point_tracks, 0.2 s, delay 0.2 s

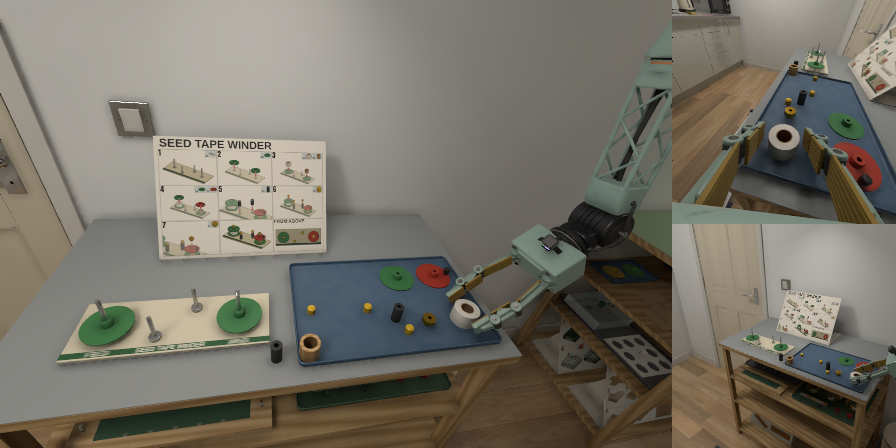R 298 187 703, -83 56 4, -34 -56 75, 76. Base. Camera 560, 10 -82 -56
0: (513.9, 277.2, 0.699)
1: (483.2, 323.9, 0.667)
2: (454.8, 291.2, 0.739)
base: (0.000, 0.000, 0.000)

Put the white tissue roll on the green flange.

0: (513.8, 277.2, 0.699)
1: (479.1, 319.2, 0.676)
2: (458.1, 295.1, 0.730)
